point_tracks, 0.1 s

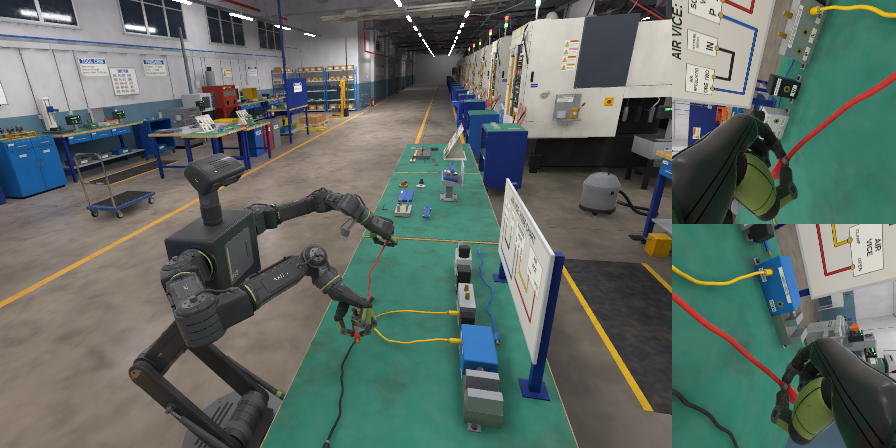R 53 280 942, 4 98 -18, 100 -5 -2, 3, tips 17 34 106, 18 58 108, 6 45 63, -10 43 56, -22 42 50. L 188 79 1432, 29 63 72, -88 -12 46, 3, tips 18 -34 106, 18 -59 108, 7 -45 63, -10 -42 56, -22 -42 51. Base. Camera 743, -5 -93 -36
0: (354.1, 287.9, 0.964)
1: (352.0, 337.8, 0.943)
2: (361.2, 337.4, 0.942)
3: (0.017, 0.034, 0.106)
4: (0.018, 0.058, 0.108)
5: (0.006, 0.045, 0.063)
6: (-0.010, 0.043, 0.056)
7: (-0.022, 0.042, 0.050)
10: (378.9, 224.2, 1.345)
11: (382.6, 243.8, 1.438)
12: (388.5, 244.8, 1.427)
13: (0.018, -0.034, 0.106)
14: (0.018, -0.059, 0.108)
15: (0.007, -0.045, 0.063)
16: (-0.010, -0.042, 0.056)
17: (-0.022, -0.042, 0.051)
base: (0.000, 0.000, 0.000)

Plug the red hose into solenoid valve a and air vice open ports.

0: (356.6, 289.5, 0.963)
1: (354.8, 339.5, 0.942)
2: (363.0, 339.2, 0.941)
3: (0.018, 0.038, 0.105)
4: (0.019, 0.052, 0.105)
6: (-0.011, 0.043, 0.056)
10: (380.7, 225.1, 1.344)
11: (384.5, 244.8, 1.436)
12: (389.6, 245.6, 1.427)
13: (0.018, -0.038, 0.104)
14: (0.019, -0.052, 0.104)
16: (-0.011, -0.042, 0.056)
17: (-0.022, -0.042, 0.050)
base: (0.044, -0.008, 0.000)
